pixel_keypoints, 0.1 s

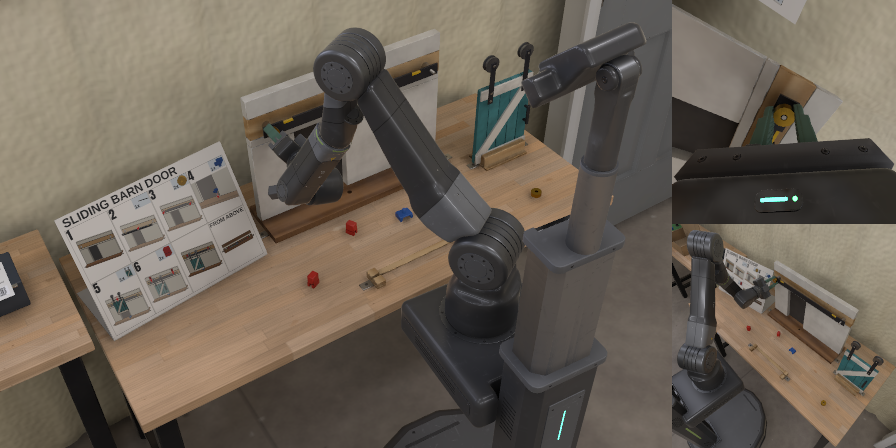R -143 -208 1915, -51 -57 65, -50 -42 -76, 25. Base. Camera 1430, -4 -74 -67

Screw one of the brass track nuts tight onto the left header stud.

R462405500439374498436355502 B500500500
